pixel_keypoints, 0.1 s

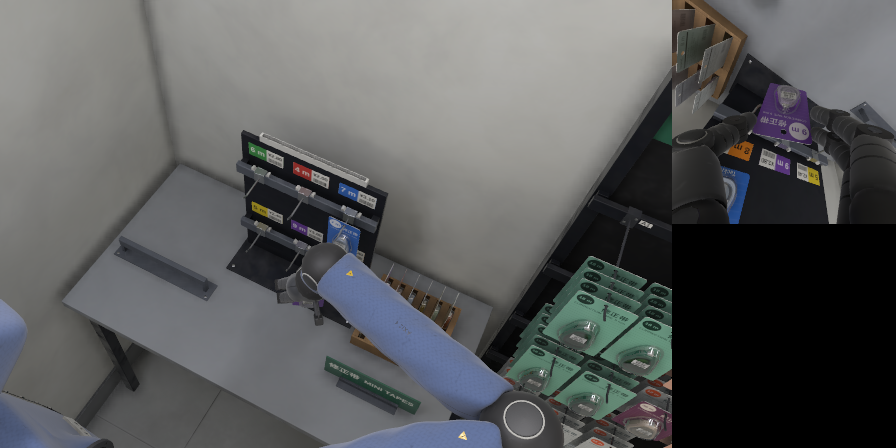R -59 153 1488, -7 17 98, -99 10 -9, 71, tips 0 -48 176, 15 44 177, -15 47 177. Base. Camera 1533, 8 -56 -82

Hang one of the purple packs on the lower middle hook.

R456586516475593512443591518t500503500i500500500m500496500 B500500500
